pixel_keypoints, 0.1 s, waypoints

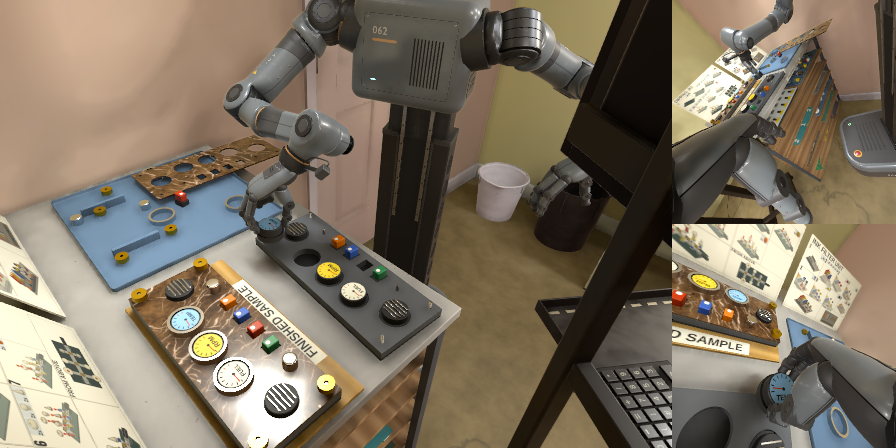R -140 -2 934, -1 80 60, -97 12 -19, 43, tips 17 17 124, 26 76 125, 6 76 124, -13 42 57. L 489 -49 963, -1 80 60, 100 -4 7, 96, tips 17 13 122, 29 -106 123, 6 -107 125, -18 -107 121. Base. Camera 1533, 1 -80 -60

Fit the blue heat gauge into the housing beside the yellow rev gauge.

R446430487461502485439505490t502519497i499490499m500491498r500499501 L740392499745464500696467499 B500500500
